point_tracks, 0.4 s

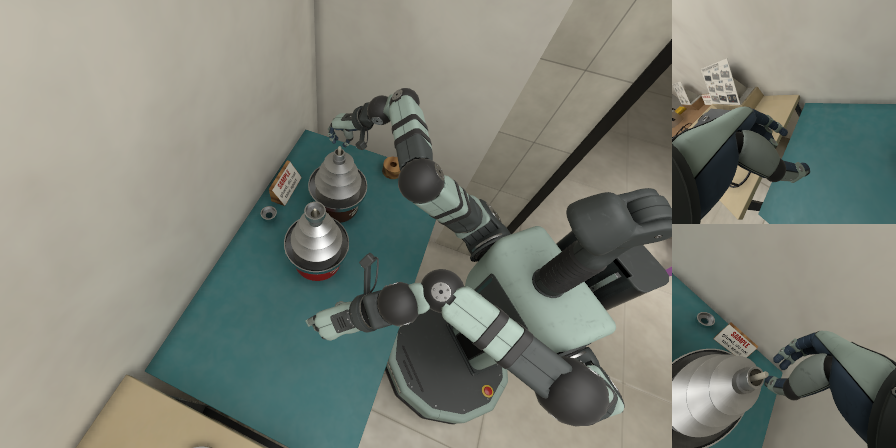R 12 -246 1060, -7 44 90, -85 -50 18, 20, tips 13 23 104, 20 56 106, 5 56 105, -8 33 55. L -23 186 730, -20 18 96, 90 -37 25, 32, tips 13 -9 105, 13 -69 106, 6 -37 62, -8 -34 55. Base. Camera 1135, 2 -51 -86
0: (342.6, 111.5, 0.952)
1: (344.9, 143.5, 1.056)
2: (333.5, 137.4, 1.063)
3: (0.013, 0.023, 0.104)
4: (0.020, 0.056, 0.106)
5: (0.005, 0.056, 0.105)
6: (-0.008, 0.033, 0.055)
10: (335.3, 318.6, 0.614)
11: (335.0, 308.4, 0.736)
12: (312.2, 319.4, 0.723)
13: (0.013, -0.009, 0.105)
14: (0.013, -0.069, 0.106)
15: (0.006, -0.037, 0.062)
16: (-0.008, -0.034, 0.055)
base: (0.000, 0.000, 0.000)

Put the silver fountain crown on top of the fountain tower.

0: (335.8, 111.2, 0.947)
1: (339.2, 143.6, 1.051)
2: (327.1, 137.1, 1.058)
3: (0.012, 0.021, 0.104)
4: (0.020, 0.058, 0.106)
5: (0.005, 0.058, 0.105)
6: (-0.008, 0.033, 0.056)
10: (335.0, 318.4, 0.615)
11: (334.8, 308.3, 0.737)
12: (312.1, 319.2, 0.724)
13: (0.012, -0.009, 0.105)
14: (0.012, -0.070, 0.106)
